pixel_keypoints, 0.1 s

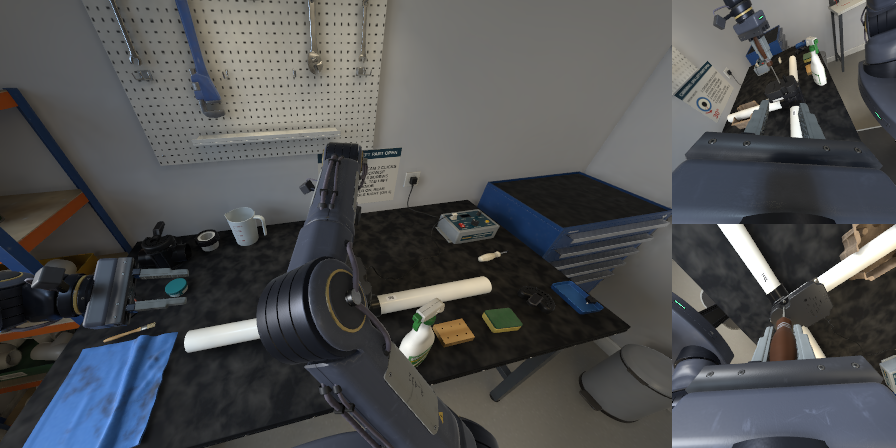R 10 48 607, -2 78 62, 29 -59 75, 27. L -301 122 452, 89 3 46, 17 90 -39, 42. Base. Camera 745, 0 -80 -61

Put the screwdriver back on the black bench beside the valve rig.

R505454474503520493503513460 L261602500343617500346569500 B500500500
